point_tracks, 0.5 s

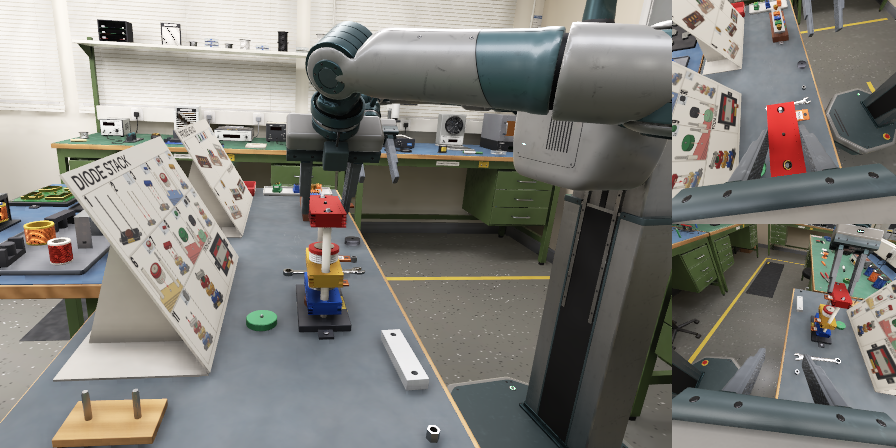R 97 -110 999, 9 84 -54, -99 0 -17, 68. L -17 -32 711, -10 61 79, 99 1 12, 54. Camera 365, 5 -96 -29
0: (370.2, 136.8, 1.064)
1: (395.8, 175.4, 1.006)
2: (358.6, 174.8, 0.992)
10: (331.4, 149.0, 0.617)
11: (346.8, 203.9, 0.716)
12: (301.8, 203.4, 0.707)

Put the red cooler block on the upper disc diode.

10: (330.9, 154.2, 0.618)
11: (343.3, 208.1, 0.717)
12: (304.6, 207.8, 0.709)
